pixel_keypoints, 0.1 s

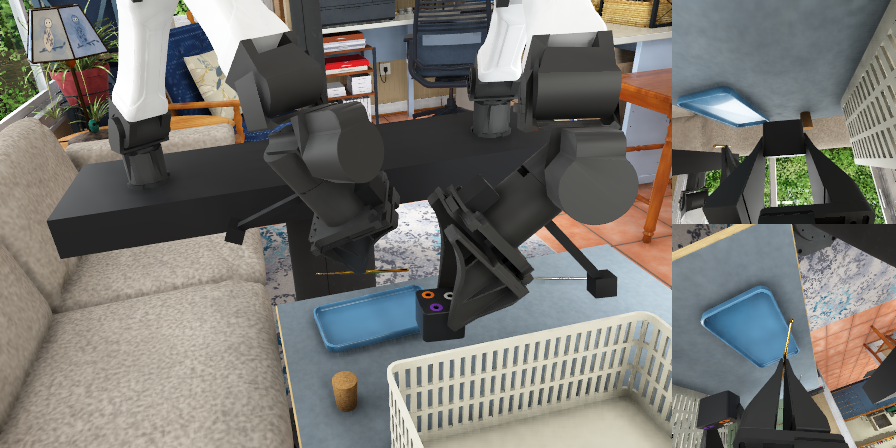R 26 52 643, 58 62 53, 13 -71 69, 3. L 123 87 547, -70 65 28, 7 45 -89, 44. Camera 1163, -8 -89 -46

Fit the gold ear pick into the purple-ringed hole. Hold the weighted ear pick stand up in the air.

R454463490515562498519544489 L708511502623645512610600495
